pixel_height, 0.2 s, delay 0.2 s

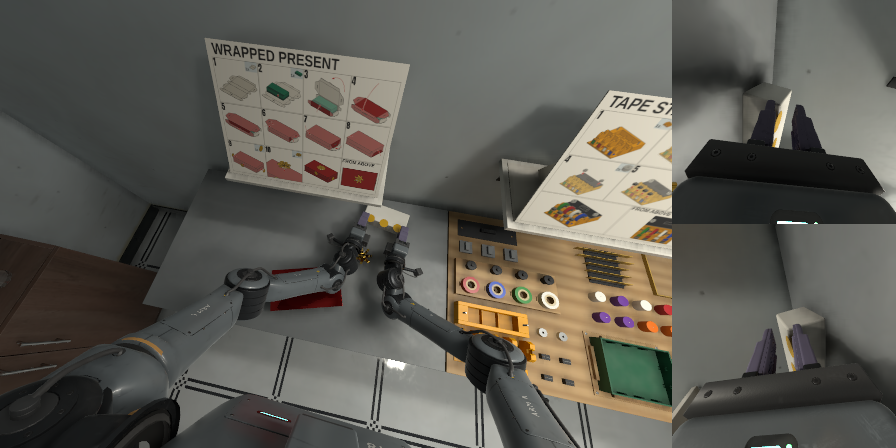R 252 821 303, 37 28 89, -11 96 -25, 26. L 110 820 362, 37 28 89, 11 -96 26, 26. Base. Camera 890, 0 92 38, 100 0 0

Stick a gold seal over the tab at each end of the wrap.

R402232069500500500474 L363217069500500500474 B500500500
